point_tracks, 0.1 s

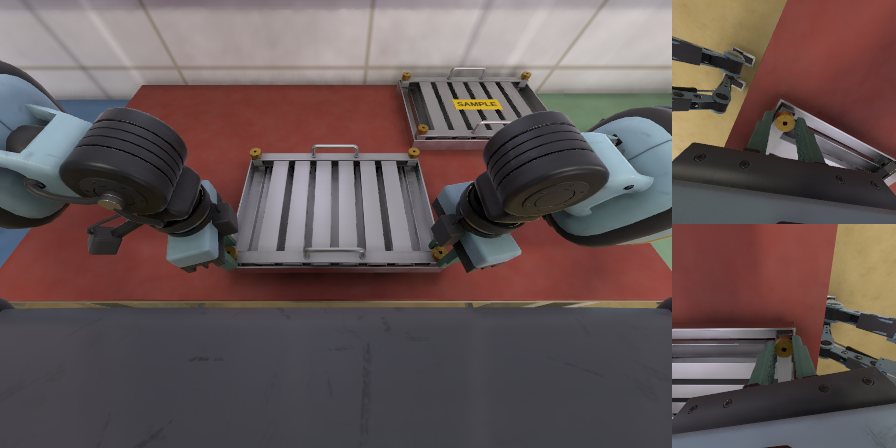R 181 49 386, -1 49 87, 22 85 -48, 24. L -184 49 383, -1 50 87, -28 -83 48, 31. Base. Head 0 60. Camera 418, 0 -50 -87
0: (479.7, 215.5, 0.282)
1: (434.4, 240.3, 0.397)
2: (445.5, 263.4, 0.376)
10: (187.8, 214.4, 0.279)
11: (226.7, 238.6, 0.396)
12: (228.1, 265.5, 0.371)
base: (0.000, 0.000, 0.000)
head: (-0.001, 1.048)

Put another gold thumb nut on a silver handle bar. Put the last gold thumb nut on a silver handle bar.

0: (478.8, 214.9, 0.282)
1: (431.9, 236.1, 0.401)
2: (446.9, 267.1, 0.373)
10: (187.7, 214.2, 0.280)
11: (226.6, 238.5, 0.396)
12: (228.1, 265.4, 0.372)
head: (-0.002, 1.046)
